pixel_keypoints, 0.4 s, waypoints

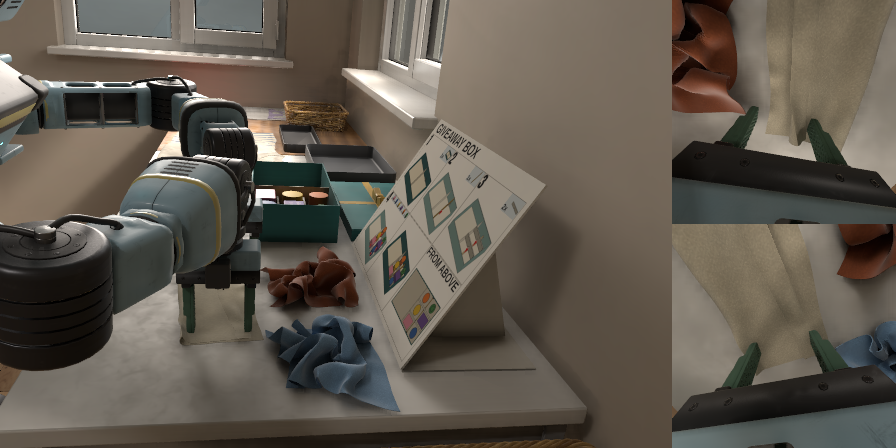R -166 141 814, -7 93 37, 99 1 15, 69. L -186 75 984, -7 93 35, -99 -1 -16, 69. Base. Camera 444, 7 -93 -35

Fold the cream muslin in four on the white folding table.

R384520494351635494417635495 L393456496368555497417555496 B500500500
